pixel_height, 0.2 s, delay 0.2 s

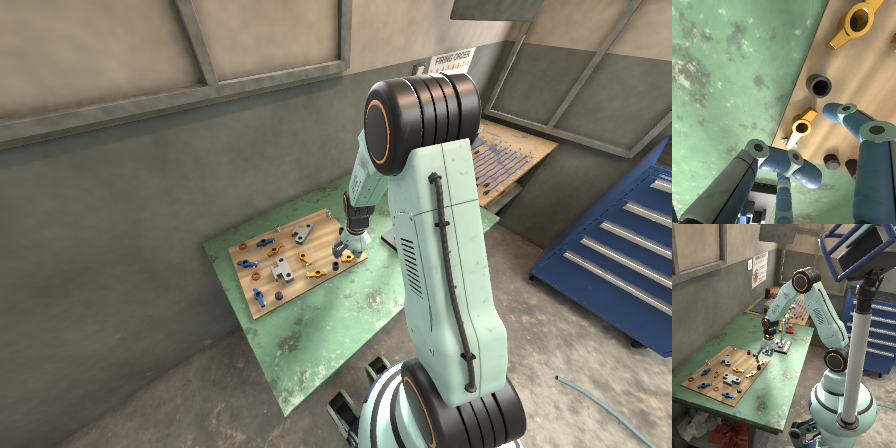R 61 653 455, 0 100 -1, -37 1 93, 78, tips 0 28 102, 49 28 146, -49 28 146. Base. Head -37 47. Camera 709, 0 73 69, 100 0 0

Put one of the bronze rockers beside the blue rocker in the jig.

R352260029500496500499t500500500i500500500m500500500 B500500500
